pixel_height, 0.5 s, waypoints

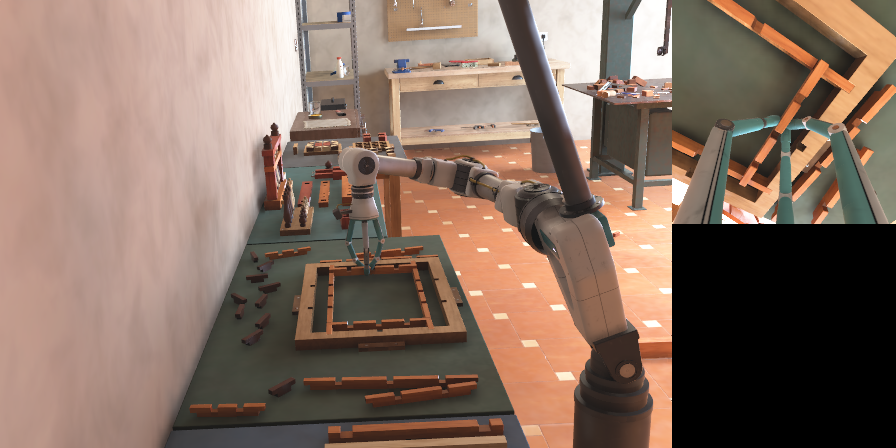R 42 684 1783, 0 100 -5, -2 5 100, 6, tips 0 -12 199, 3 7 197, -5 6 198. Base. Camera 710, -2 29 96, 100 6 0

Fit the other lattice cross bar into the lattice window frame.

R366269025500500500515t500524491i482479488m520483489
